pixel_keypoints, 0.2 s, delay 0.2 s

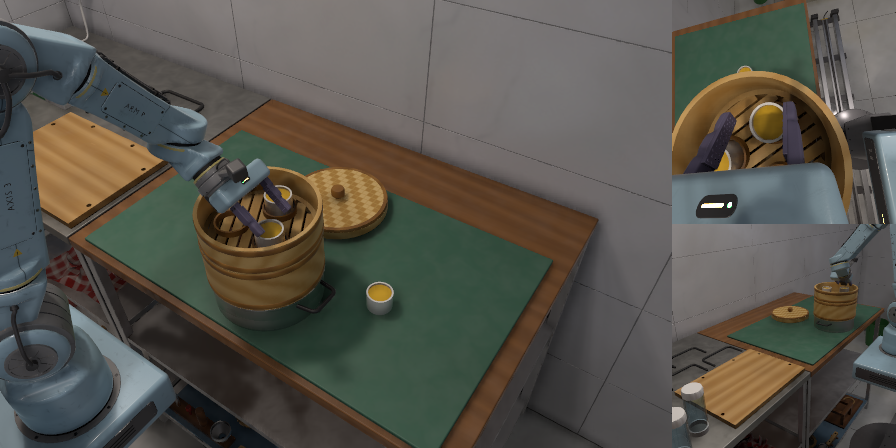R -123 5 929, 65 75 11, -56 57 -61, 58. Camera 865, -3 -73 -68

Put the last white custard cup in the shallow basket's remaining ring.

R423400451482466484462512469
